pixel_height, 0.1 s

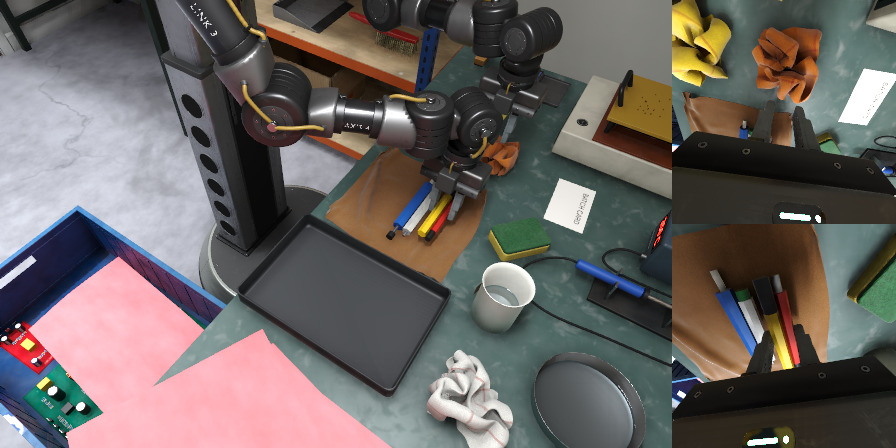R 206 698 578, -6 99 -9, 82 0 -57, 30. L 321 632 720, 0 100 0, 82 0 -57, 27. Base. Camera 741, 0 79 61, 100 0 0

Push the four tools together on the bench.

R437204045500500500496 L496131109500500500501 B500500500
